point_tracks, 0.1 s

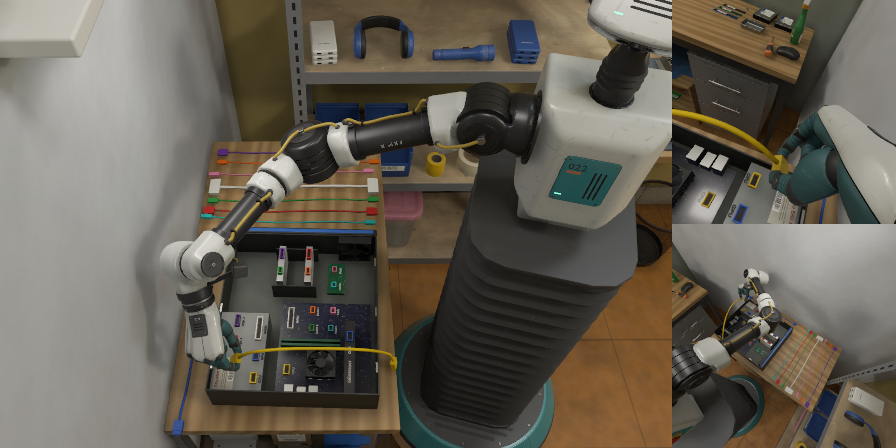R -194 260 1095, 34 57 75, -3 80 -59, 6, tips 14 32 124, 16 61 125, 7 45 63, -10 43 56, -22 42 50. Base. Camera 1215, 0 -59 -81
0: (202.7, 330.7, 1.005)
1: (235.7, 350.7, 1.102)
2: (233.9, 363.2, 1.087)
3: (0.014, 0.032, 0.124)
4: (0.016, 0.061, 0.125)
5: (0.007, 0.045, 0.063)
6: (-0.010, 0.043, 0.056)
7: (-0.022, 0.042, 0.050)
base: (0.000, 0.000, 0.000)

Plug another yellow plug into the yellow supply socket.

0: (203.2, 330.7, 1.006)
1: (235.9, 351.9, 1.102)
2: (234.6, 361.6, 1.090)
3: (0.016, 0.055, 0.115)
4: (0.020, 0.038, 0.116)
